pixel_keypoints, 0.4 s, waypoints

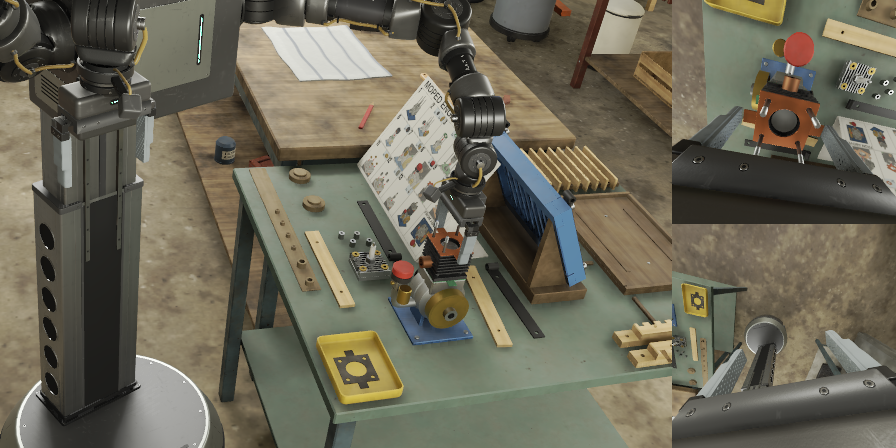R -310 -80 1258, -15 81 57, -71 32 -63, 110. L 233 33 1904, -15 81 57, -31 -58 75, 110. Base. Camera 2086, 15 -81 -57

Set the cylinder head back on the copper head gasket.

R270290500 L627406487601455488627511487 B500500500
